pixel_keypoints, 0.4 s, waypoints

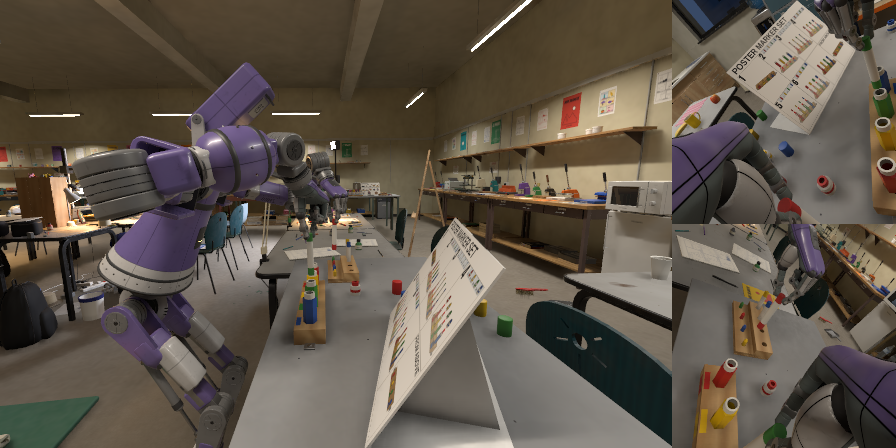R -64 22 745, 2 99 15, 52 -14 84, 5, tips 15 31 124, 16 57 126, 7 44 64, -10 42 58. L -6 -17 1010, 2 99 15, -64 -10 76, 4, tips 15 -33 124, 16 -59 126, 7 -45 65, -10 -42 57. Base. Camera 1181, -1 -99 -15

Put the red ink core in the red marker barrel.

R472439500472513504475511496t501507498i501493497m500500500r500499501 L480428408480486407482487411t500493498i501508498m500500500r500500500
